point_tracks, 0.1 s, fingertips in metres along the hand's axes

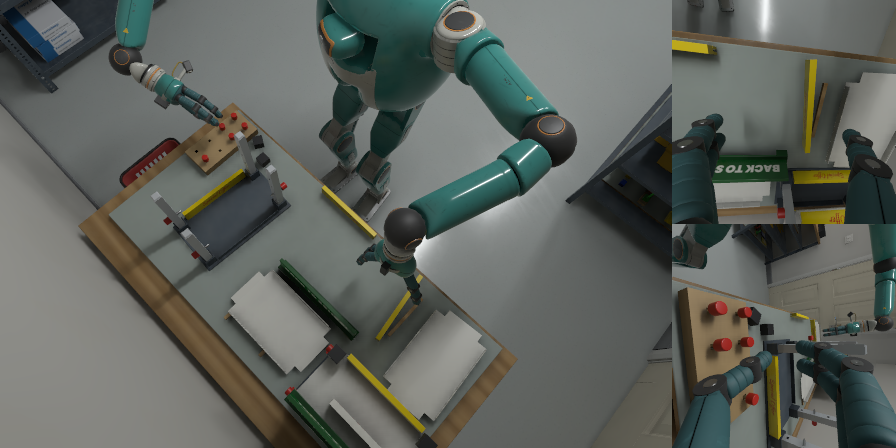R -303 -259 1117, 80 54 26, 31 -1 -95, 26, tips 0 -22 146, 12 21 146, -12 21 147. L 117 118 990, -1 47 88, 75 59 -31, 126, tips 0 75 146, 12 -74 146, -12 -74 147. Base. Camera 1092, 1 -34 -94
0: (168.6, 88.3, 1.086)
1: (211.9, 120.1, 1.139)
2: (212.8, 115.9, 1.095)
3 thumb: (0.000, -0.022, 0.146)
4 index: (0.012, 0.021, 0.146)
5 middle: (-0.012, 0.021, 0.147)
10: (395.5, 254.5, 0.884)
11: (415.4, 298.4, 0.968)
12: (363.1, 256.4, 1.013)
13 thumb: (0.000, 0.075, 0.146)
14 index: (0.012, -0.074, 0.146)
15 middle: (-0.012, -0.074, 0.147)
base: (0.000, 0.000, 0.000)

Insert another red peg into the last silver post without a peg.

0: (164.6, 89.9, 1.097)
1: (211.0, 115.7, 1.151)
2: (209.3, 116.2, 1.107)
3 thumb: (0.000, -0.021, 0.145)
4 index: (0.012, 0.020, 0.146)
10: (395.4, 254.6, 0.884)
11: (415.4, 298.4, 0.968)
12: (363.1, 256.5, 1.013)
15 middle: (-0.012, -0.074, 0.146)
